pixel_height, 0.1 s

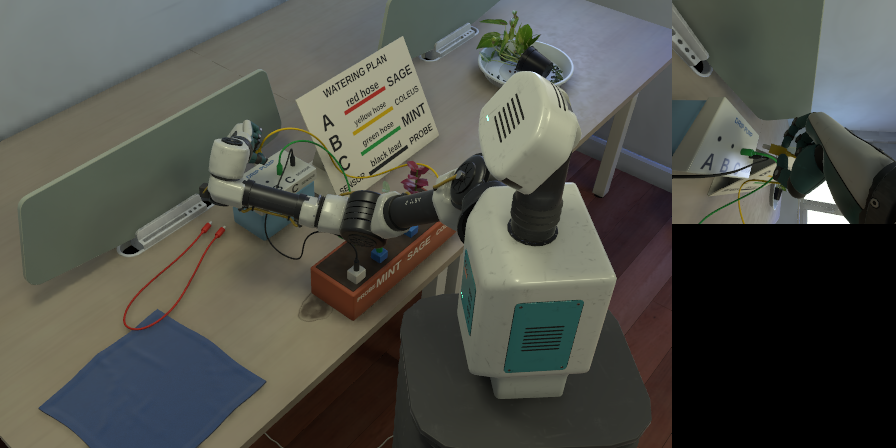R -175 1066 1407, 57 66 49, -54 -15 83, 2, tips 18 36 106, 21 60 108, 7 45 63, -10 42 56, -22 42 51. Base. Camera 1296, 0 68 74, 100 0 0

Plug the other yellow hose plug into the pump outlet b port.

R262157205511492480498t500513493i500487492m500500500r500500500l501499501 B500500500
